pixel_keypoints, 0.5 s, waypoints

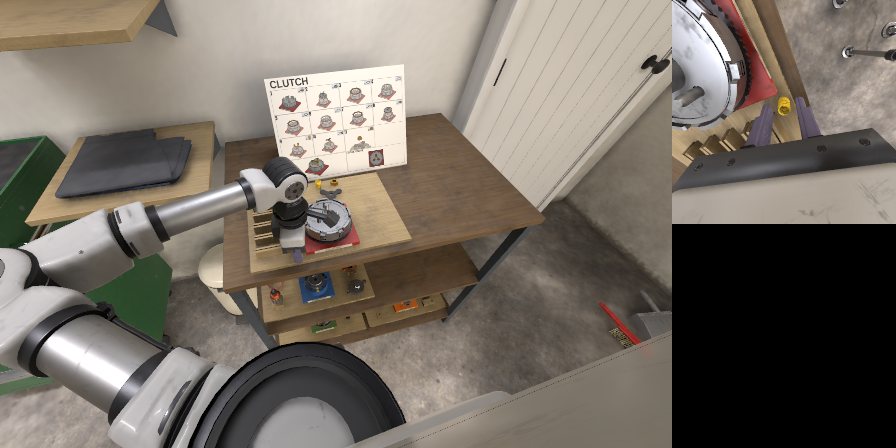R -91 65 645, 0 64 77, 8 77 -64, 32. Camera 582, 0 -64 -77

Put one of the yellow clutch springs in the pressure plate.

R455490499462534484462543515
